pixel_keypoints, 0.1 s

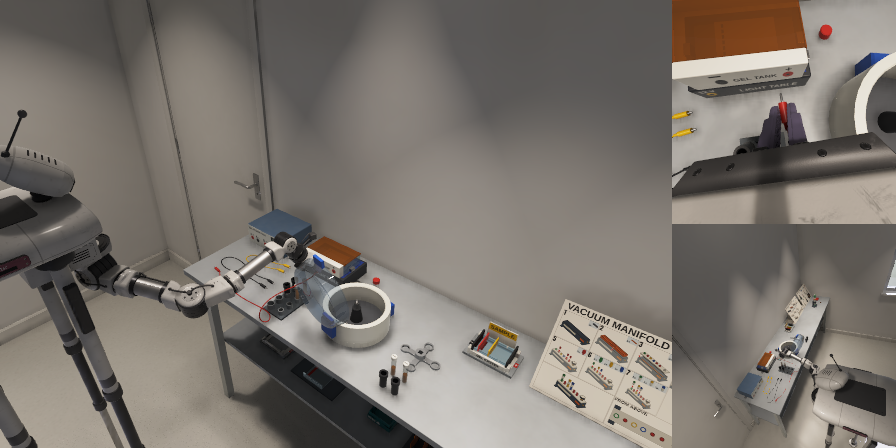R -73 175 1733, 47 49 73, 77 17 -61, 11. Base. Camera 1177, -1 -85 -52

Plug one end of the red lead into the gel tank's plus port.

R468548508482568504486570508 B500500500
